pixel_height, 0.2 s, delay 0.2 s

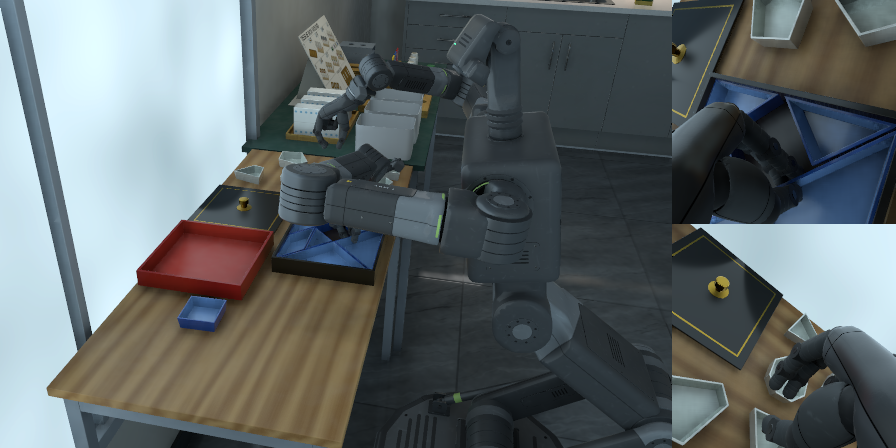R 5 632 1574, 0 100 -1, -98 0 21, 22, tips 15 29 125, 24 65 125, 6 65 125, -10 41 66, -21 39 60. L 55 768 1320, 11 98 -18, 62 -21 -75, 1, tips 14 -36 125, 23 -50 126, 6 -53 125, -10 -43 55, -22 -42 51. Base. Camera 797, 1 49 87, 100 -2 0

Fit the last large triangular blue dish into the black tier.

R331142165500500500501i500500500m500500500r500500500l500500500 L350229047500500500518t501509499i500486499m500489500r500501504l500501503 B500500500
